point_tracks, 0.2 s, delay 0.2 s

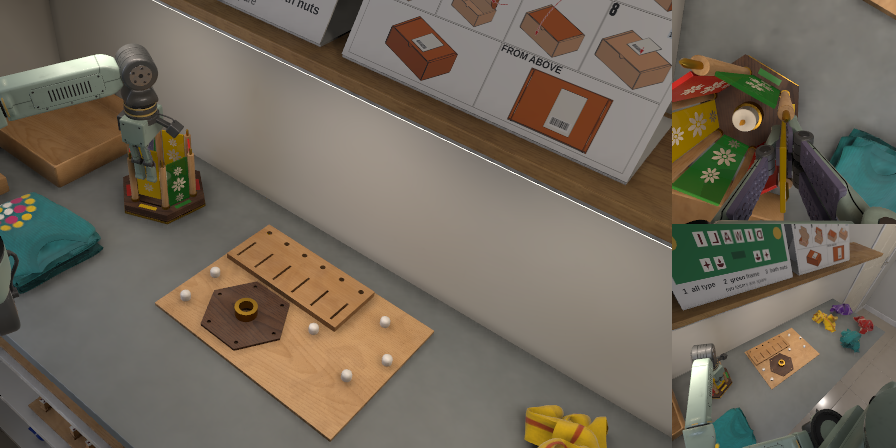R -399 -111 1461, -9 75 65, -27 61 -74, 3. Base. Camera 1025, 9 -75 -66
0: (141.4, 122.4, 1.382)
1: (149.2, 167.4, 1.469)
2: (144.2, 173.5, 1.452)
base: (0.000, 0.000, 0.000)

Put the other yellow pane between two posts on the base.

0: (142.3, 131.8, 1.397)
1: (149.7, 176.1, 1.483)
2: (145.3, 181.4, 1.468)
